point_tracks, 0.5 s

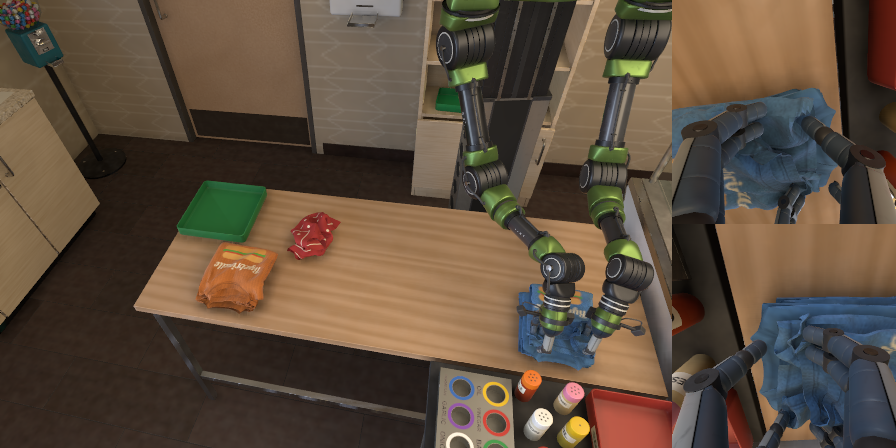R 545 309 1201, 6 68 73, 20 -72 66, 37, tips 0 -26 146, 12 27 146, -12 29 147. L 669 312 1187, 6 68 73, -54 64 -55, 36, tips 0 26 146, 12 -25 146, -12 -28 147. Base. Camera 1190, -6 -68 -73
0: (552.1, 314.7, 1.114)
1: (539.8, 348.2, 1.182)
2: (537.7, 329.1, 1.220)
3: (0.000, -0.026, 0.146)
4: (0.012, 0.027, 0.146)
5: (-0.012, 0.029, 0.147)
10: (605.4, 317.1, 1.100)
11: (585.7, 349.6, 1.172)
12: (590.5, 333.0, 1.203)
13: (0.000, 0.026, 0.146)
14: (0.012, -0.025, 0.146)
15: (-0.012, -0.028, 0.147)
base: (0.000, 0.000, 0.000)

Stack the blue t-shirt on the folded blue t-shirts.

0: (554.1, 306.8, 1.093)
1: (541.5, 341.3, 1.162)
2: (539.3, 322.4, 1.199)
4: (0.012, 0.026, 0.147)
5: (-0.012, 0.026, 0.147)
10: (610.9, 309.7, 1.078)
11: (590.5, 343.4, 1.150)
12: (595.3, 326.5, 1.181)
15: (-0.012, -0.027, 0.147)
